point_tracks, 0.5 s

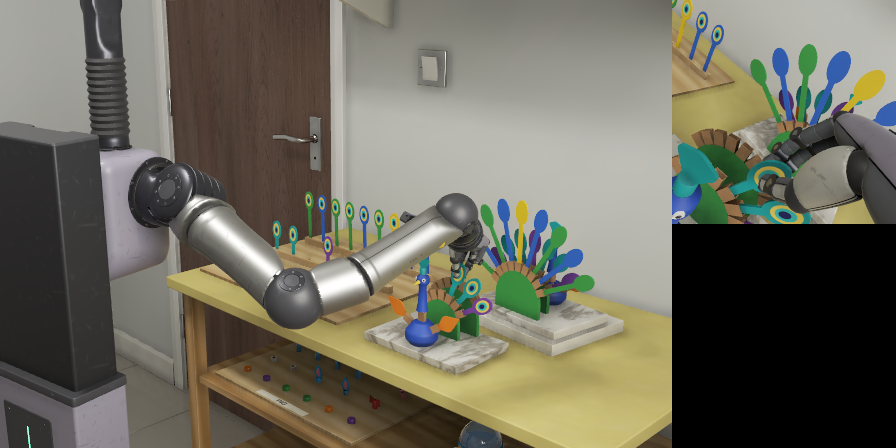R 219 82 1574, -11 80 58, 61 -41 68, 3, tips 13 32 104, 20 48 105, 5 46 105, -8 36 46. Base. Camera 660, -1 -96 -27
0: (472.0, 214.6, 1.504)
1: (455.2, 272.3, 1.566)
2: (461.7, 266.6, 1.582)
3: (0.013, 0.032, 0.104)
4: (0.020, 0.048, 0.105)
5: (0.005, 0.046, 0.105)
6: (-0.008, 0.036, 0.046)
base: (0.000, 0.000, 0.000)

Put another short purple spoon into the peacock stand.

0: (462.3, 187.0, 1.515)
1: (445.0, 247.6, 1.571)
2: (455.0, 239.8, 1.594)
3: (0.012, 0.026, 0.104)
4: (0.020, 0.052, 0.105)
5: (0.005, 0.053, 0.105)
6: (-0.008, 0.034, 0.054)
